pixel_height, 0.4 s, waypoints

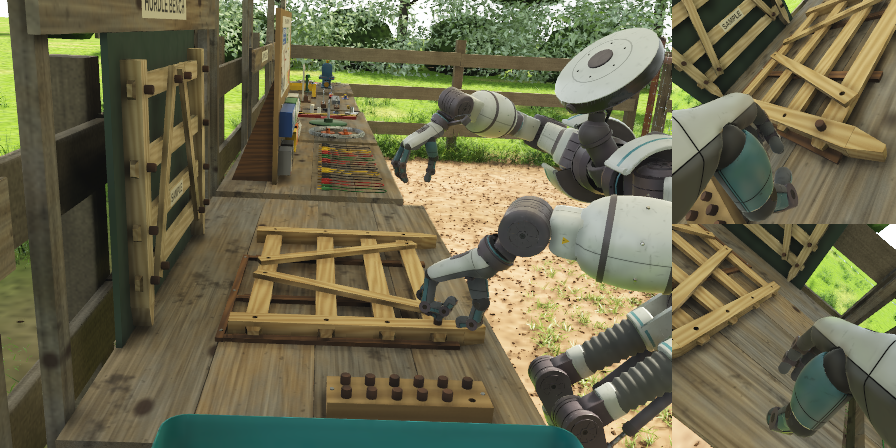R 268 429 1970, 1 100 0, -98 1 -19, 52, tips 21 22 153, 30 94 155, 5 94 155. L 231 511 1091, -2 100 1, 84 3 -53, 11, tips 24 -36 133, 26 -81 135, 9 -54 93. Base. Camera 588, 1 29 96, 100 -5 0

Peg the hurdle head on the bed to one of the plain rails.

R415175159500500500499t500500500i500500500m500500500 L467366070500500500501t500500500m500500500 B500500500
